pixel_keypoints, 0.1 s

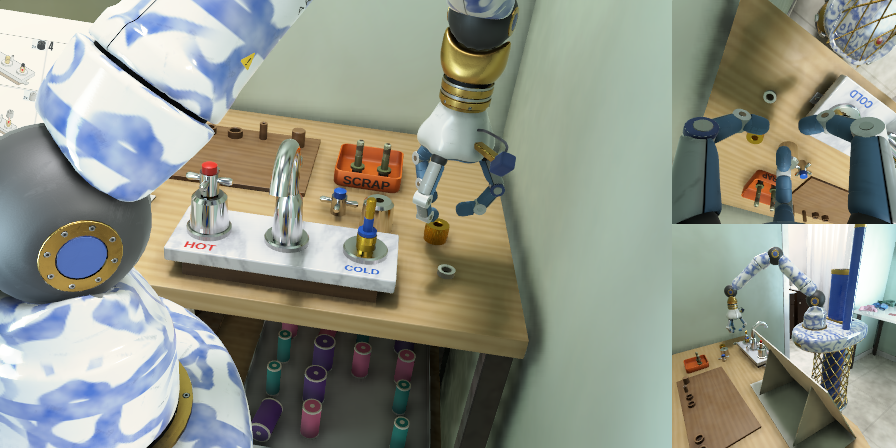R 133 -16 862, -10 84 54, -99 -13 2, 36, tips 0 -26 132, 22 13 132, -22 13 132. Base. Camera 1372, 10 -85 -52

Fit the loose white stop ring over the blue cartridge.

R634376523638504521592497519t500500500i500500500m500500500 B500500500
